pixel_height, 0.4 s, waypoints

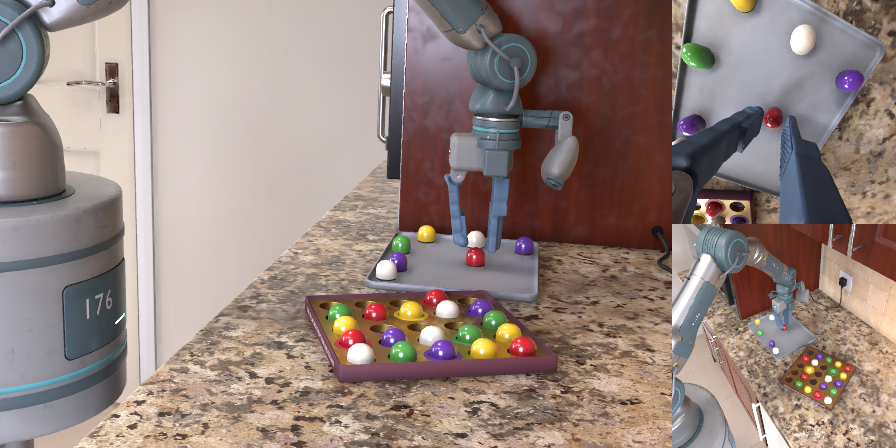R 219 323 1278, -1 100 0, 100 1 -8, 27. Camera 361, 1 23 97, 100 -2 0

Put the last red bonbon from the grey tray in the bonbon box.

R485251023500500500500
